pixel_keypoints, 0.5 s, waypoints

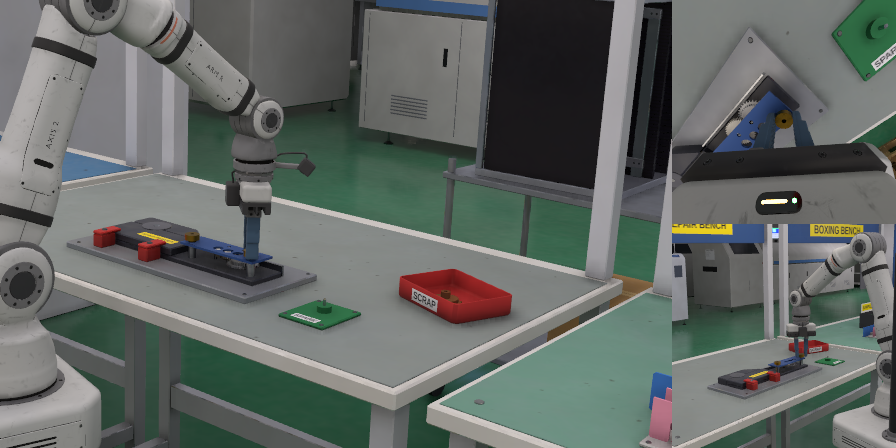R -142 42 1871, -6 97 25, 18 26 -95, 24. Camera 592, 5 -97 -25

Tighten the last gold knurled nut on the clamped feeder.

R418431500416532497413539503
